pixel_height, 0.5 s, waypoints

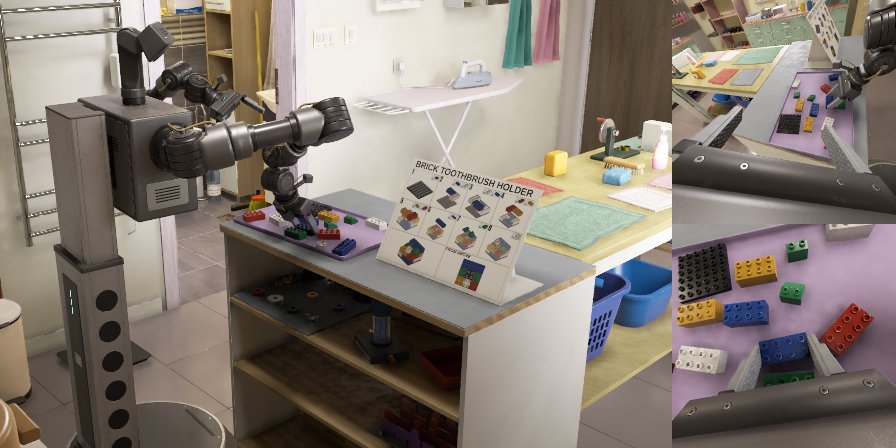R -92 844 2361, 36 82 45, 78 0 -62, 62. L -273 579 2614, 84 44 -30, -49 42 -76, 110. Base. Camera 870, 0 33 94, 100 0 0

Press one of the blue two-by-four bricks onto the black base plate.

R306210060500500500488 L249120291 B500500500
